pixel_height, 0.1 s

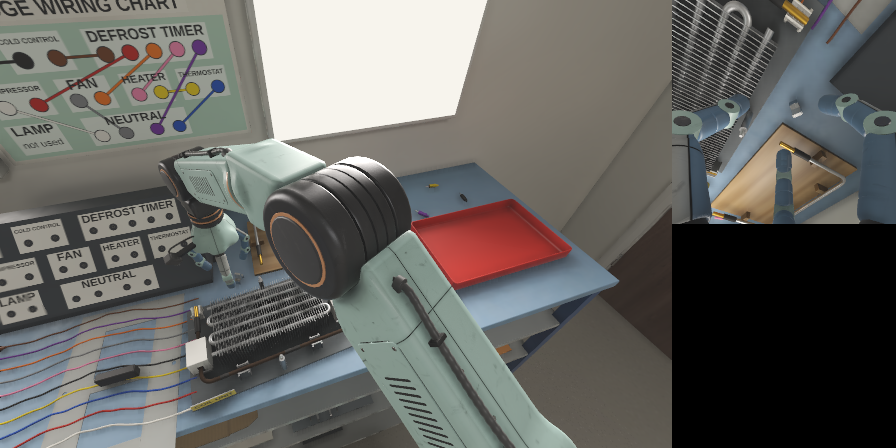R -246 534 420, -1 100 0, -41 0 91, 74, tips 0 -45 147, 39 23 146, -39 22 147. Base. Camera 633, 0 69 72, 100 0 0

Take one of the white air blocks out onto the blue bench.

R218278100500447500501t500500500i500500500m500500500 B500500500
